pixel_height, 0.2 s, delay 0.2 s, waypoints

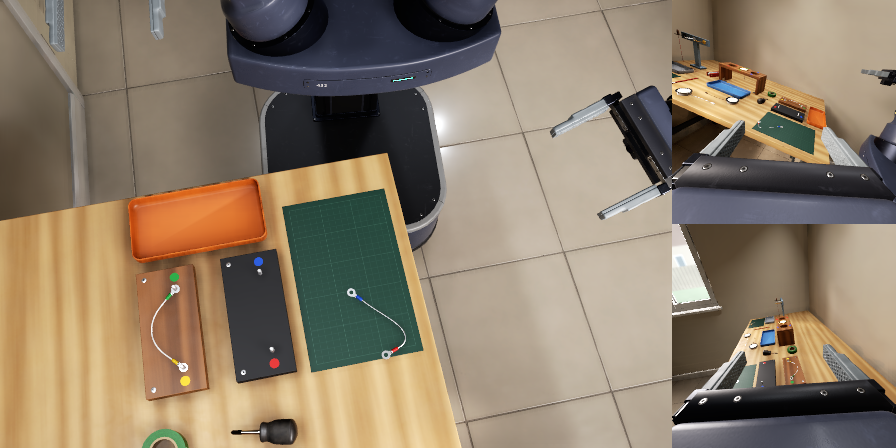R -278 626 492, 12 15 -98, -99 5 -11, 110. L 313 726 357, -89 19 -41, -45 -18 88, 110. Camera 950, 0 93 36, 100 0 0

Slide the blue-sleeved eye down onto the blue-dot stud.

R110040318500500500478 L579173220500500500471
